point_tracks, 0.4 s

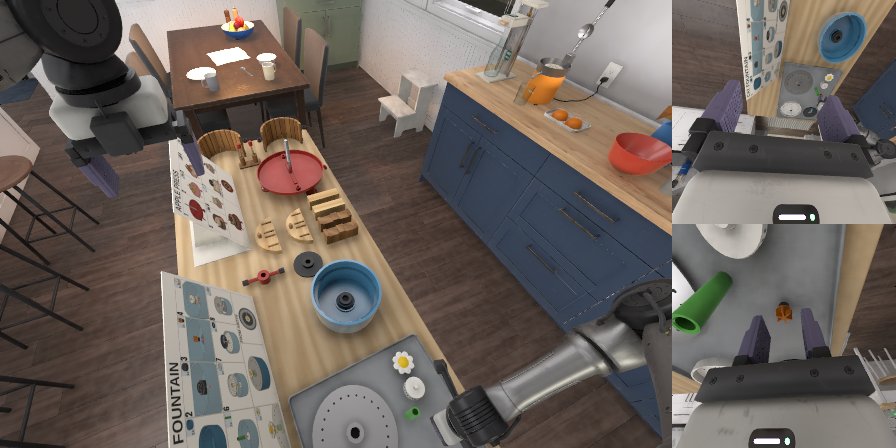R 253 452 644, 0 64 77, 92 -29 24, 40. L -236 -70 369, 0 64 77, 92 -30 24, 94. Base. Camera 1699, 0 -64 -77
0: (465.7, 416.8, 0.551)
1: (435.8, 429.0, 0.636)
2: (457.8, 416.6, 0.651)
10: (92.7, 72.7, 0.277)
11: (199.1, 158.6, 0.383)
12: (104.1, 180.6, 0.355)
base: (0.000, 0.000, 0.000)

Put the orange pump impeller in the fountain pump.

0: (464.3, 417.2, 0.558)
1: (434.9, 429.2, 0.643)
2: (456.7, 417.0, 0.658)
10: (93.0, 72.9, 0.277)
11: (199.2, 158.7, 0.384)
12: (104.4, 180.7, 0.356)
